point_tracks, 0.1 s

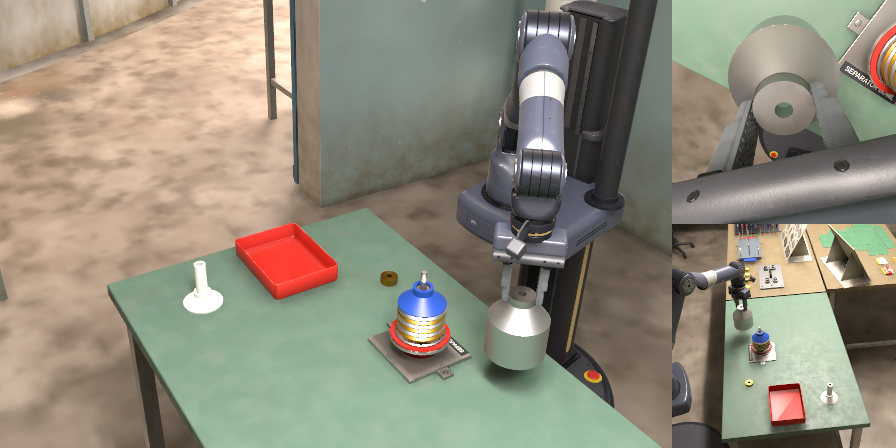R 307 116 1349, 0 86 52, -98 -10 17, 44. Camera 990, 0 -86 -52
0: (530.2, 231.2, 1.287)
1: (541.2, 295.5, 1.343)
2: (501.6, 290.9, 1.354)

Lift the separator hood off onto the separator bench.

0: (542.1, 255.9, 1.296)
1: (549.4, 317.9, 1.355)
2: (516.1, 314.7, 1.362)
